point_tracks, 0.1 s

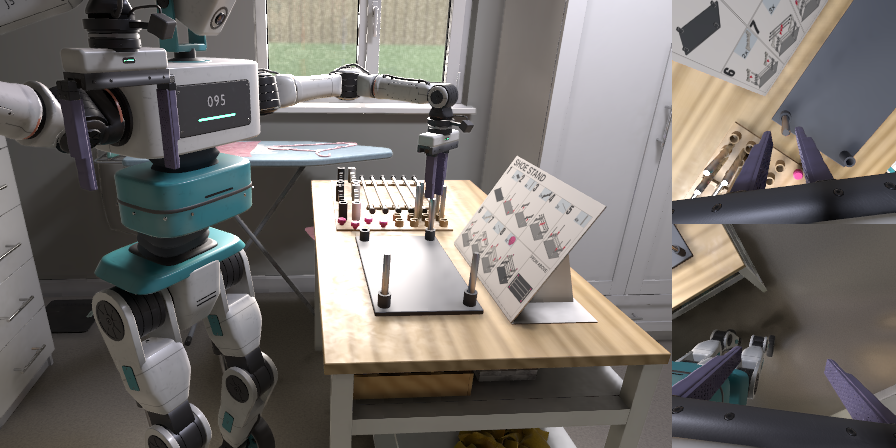R -295 -79 702, -2 93 36, -54 30 -79, 128. L 271 -88 1335, -1 93 37, -69 26 -68, 36. Base. Camera 553, 2 -93 -36
0: (120.1, 83.1, 0.658)
1: (173.1, 158.8, 0.760)
2: (83.8, 180.4, 0.644)
10: (437.1, 148.3, 1.291)
11: (427.4, 193.4, 1.316)
12: (438.5, 189.0, 1.354)
base: (0.000, 0.000, 0.000)

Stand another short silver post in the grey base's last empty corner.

0: (120.0, 83.1, 0.659)
1: (173.1, 158.9, 0.760)
2: (83.8, 180.4, 0.644)
10: (433.6, 139.3, 1.315)
11: (424.0, 183.4, 1.342)
12: (435.4, 180.1, 1.375)
